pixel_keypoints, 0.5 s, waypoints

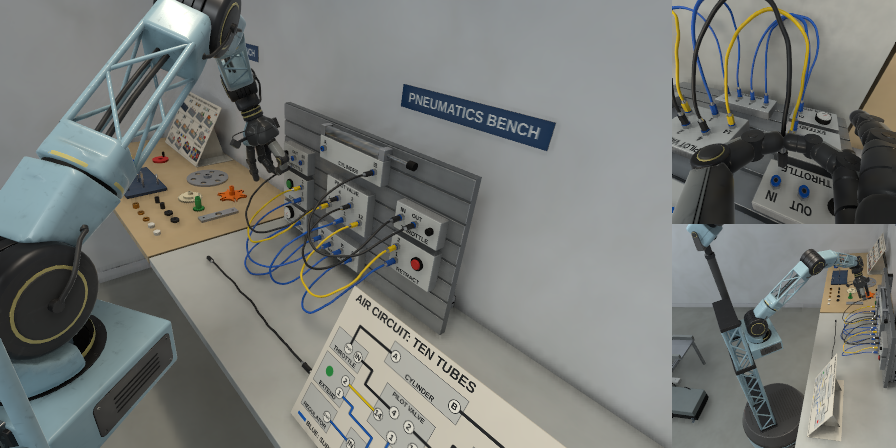R -177 -156 1281, 33 84 43, -63 -14 76, 0, tips 0 -12 159, 30 94 176, 0 8 161, -30 95 176. Base. Camera 769, 5 -87 -49

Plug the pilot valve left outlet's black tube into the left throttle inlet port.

R426369500443424501440423501t500519487i500500500m500474480r500500500 B500500500
